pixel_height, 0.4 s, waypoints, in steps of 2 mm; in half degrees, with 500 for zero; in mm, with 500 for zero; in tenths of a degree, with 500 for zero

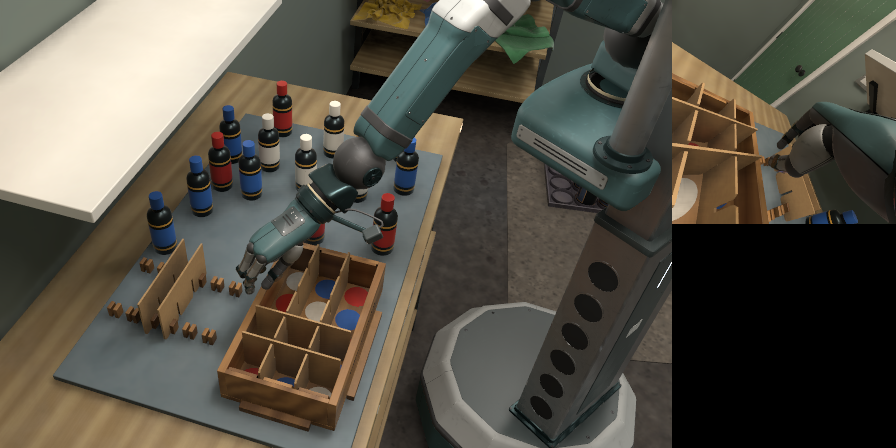R -87 750 656, -32 94 -7, -75 -30 -59, 5, tips 15 32 124, 15 61 126, 6 43 74. Base. Camera 1690, 3 69 73, 100 -4 0

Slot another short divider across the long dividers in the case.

R229273468468535482501t500500500i500500500m500500500 B500500500
